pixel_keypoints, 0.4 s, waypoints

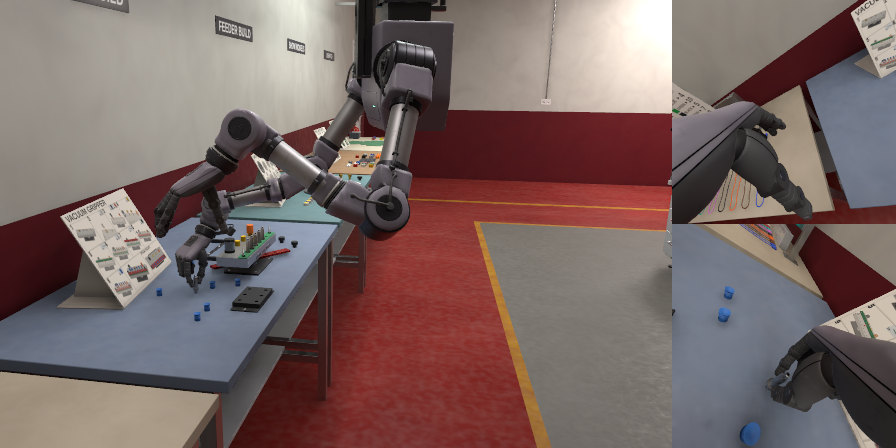R -425 171 1682, -1 97 24, -64 18 -75, 5, tips 15 32 125, 22 60 126, 5 44 74, -11 40 66, -27 38 59. L -281 9 1111, -1 97 24, 99 -2 11, 96, tips 15 12 123, 26 -105 124, 5 -106 125, -16 -106 122, -40 -102 103. Base. Camera 615, 1 -97 -24

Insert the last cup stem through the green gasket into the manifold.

R356527500361583498356585502t500504499i500493498m500500499r500500500l500500500 L355415500i500500500m500500500 B500500500
